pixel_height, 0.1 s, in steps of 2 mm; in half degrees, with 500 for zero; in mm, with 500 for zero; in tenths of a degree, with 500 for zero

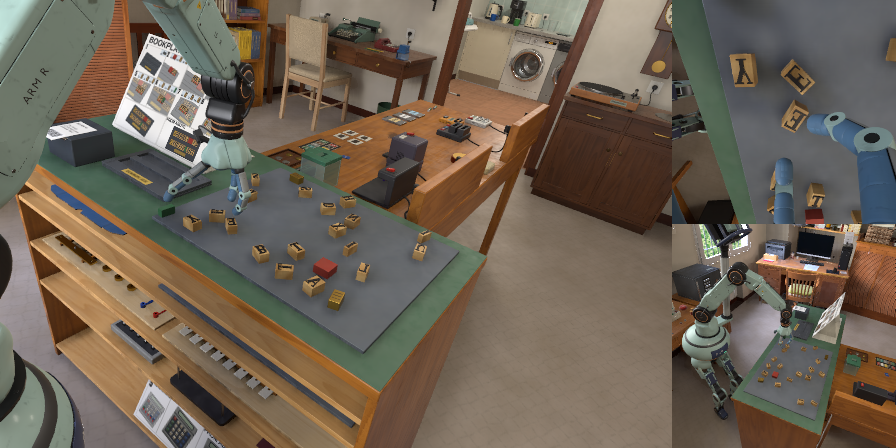R -163 471 817, 0 100 0, 94 0 35, 101, tips 0 -111 126, 28 16 147, -28 16 147. Base. Camera 1412, 7 51 85, 99 -14 0

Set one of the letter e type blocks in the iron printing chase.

R224206465500500500501t500500500i500500500m500500500
